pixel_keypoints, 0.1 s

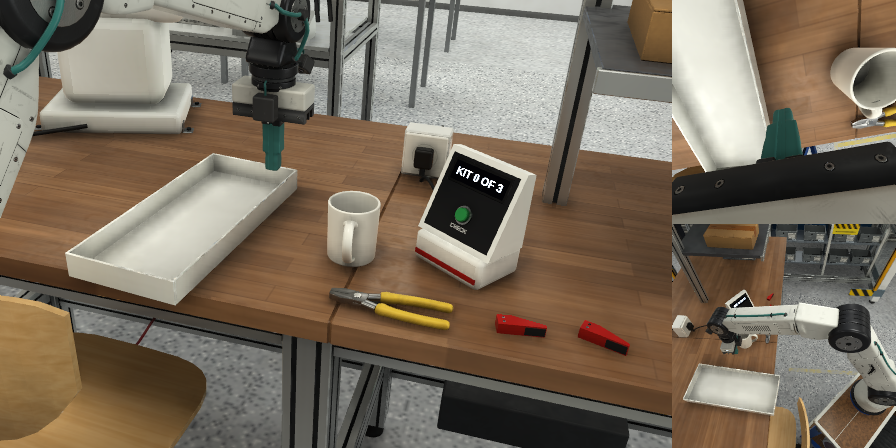R -96 -96 1035, -5 88 47, 96 16 -21, 0. Camera 551, 5 -88 -47

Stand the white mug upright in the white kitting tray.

R463297493443407497480416489
